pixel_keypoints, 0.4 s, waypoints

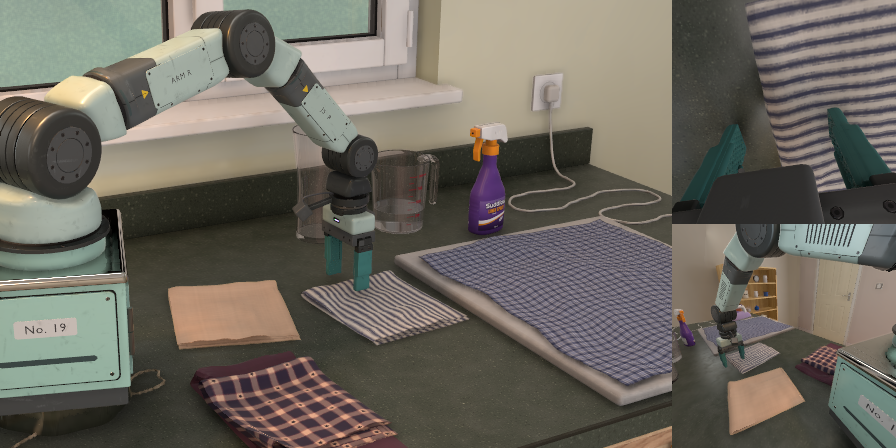R 20 90 1940, -1 94 34, 56 29 -78, 75. Camera 767, 2 -94 -34

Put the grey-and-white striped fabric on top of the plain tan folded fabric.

R512494503495575503526602503
